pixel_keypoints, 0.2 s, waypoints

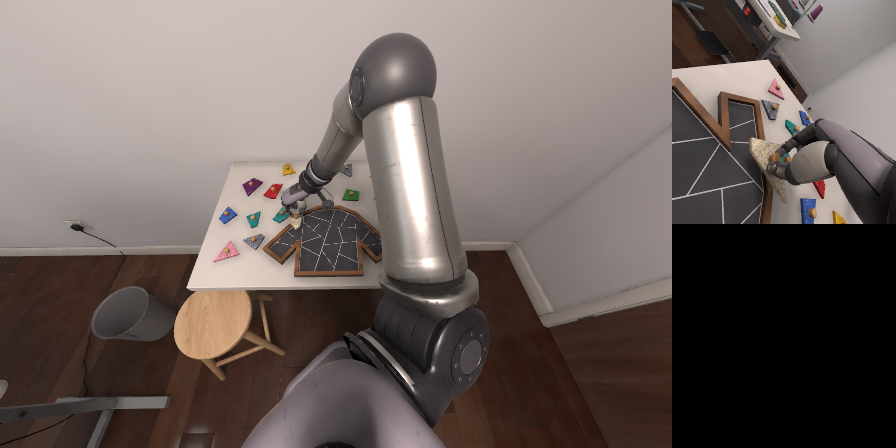R -117 -28 662, 0 57 82, -100 5 -3, 2, tips 13 30 105, 13 52 105, 5 37 56, -9 35 50. Base. Head -40 55. Camera 601, 0 -57 -82

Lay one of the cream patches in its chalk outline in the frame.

R452456520461495517456496516t501508498i501493498m500500500 B500500500 E501500
